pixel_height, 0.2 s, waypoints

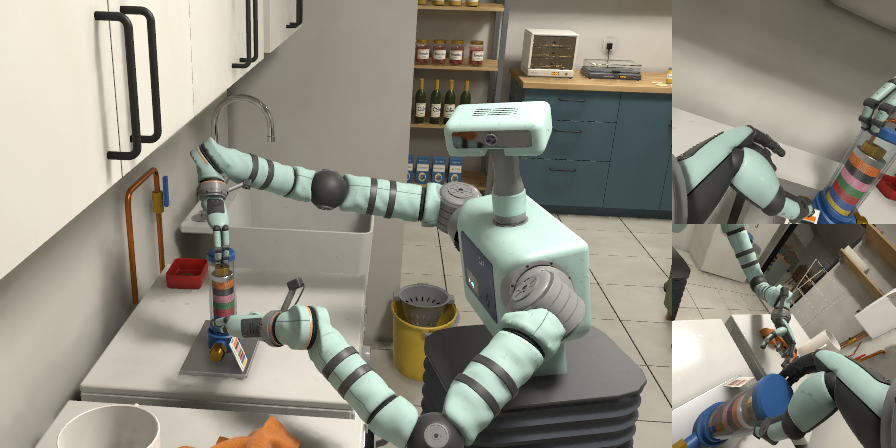R -223 601 1387, -1 100 -2, 19 -1 -98, 51, tips 14 4 104, 20 68 105, 5 68 105. L -178 683 1253, -29 40 87, 95 0 31, 41, tips 13 -3 104, 12 -76 105, 5 -37 62. Base. Camera 832, 1 36 93, 100 -2 0

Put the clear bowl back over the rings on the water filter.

R220254229500512500486t500519499i499491499m500492498 L234320149500499500499t500501500i500500500m500500499 B500500500
